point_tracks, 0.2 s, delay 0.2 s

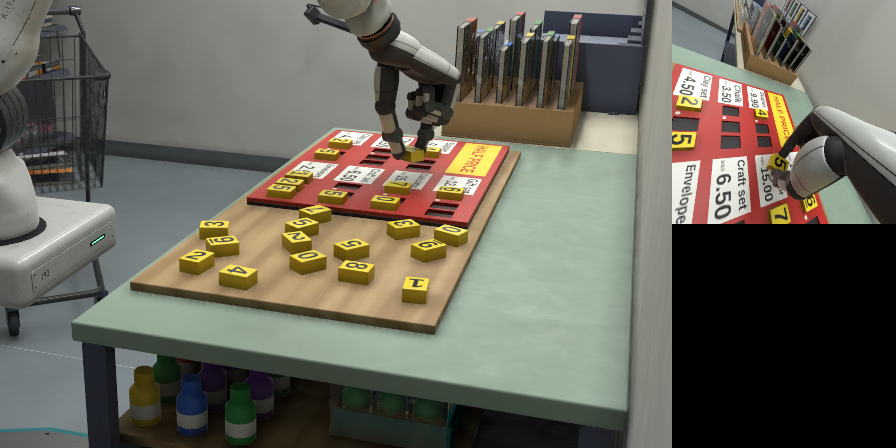R 117 -126 1542, 1 94 33, 80 -20 56, 11, tips 22 45 176, 22 90 178, 9 64 91, -14 60 82, -31 58 74. Base. Camera 1319, 2 -95 -33
0: (410.2, 67.7, 1.503)
1: (401.6, 144.8, 1.534)
2: (416.3, 141.8, 1.551)
3: (0.022, 0.045, 0.176)
4: (0.022, 0.090, 0.178)
5: (0.009, 0.064, 0.091)
6: (-0.014, 0.060, 0.082)
7: (-0.031, 0.058, 0.074)
base: (0.000, 0.000, 0.000)

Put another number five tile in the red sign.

0: (420.5, 67.9, 1.554)
1: (416.3, 142.0, 1.588)
2: (419.9, 138.9, 1.605)
3: (0.022, 0.051, 0.175)
4: (0.023, 0.084, 0.176)
5: (0.009, 0.063, 0.092)
6: (-0.014, 0.060, 0.081)
7: (-0.029, 0.058, 0.075)
